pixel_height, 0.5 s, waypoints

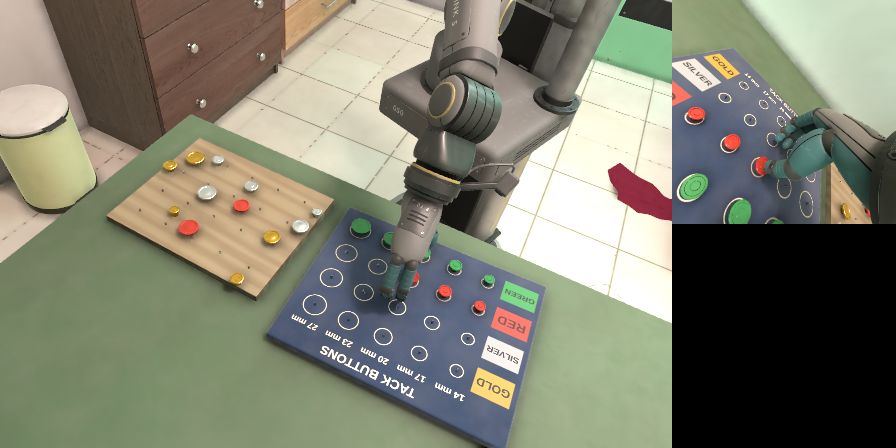R 122 516 361, -1 100 -2, -50 -2 -87, 28, tips 13 19 105, 20 60 105, 5 60 105. Base. Camera 553, 6 75 65, 100 -7 0

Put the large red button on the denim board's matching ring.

R372249066499503501501t501499500i500501501m500501500 B500500500
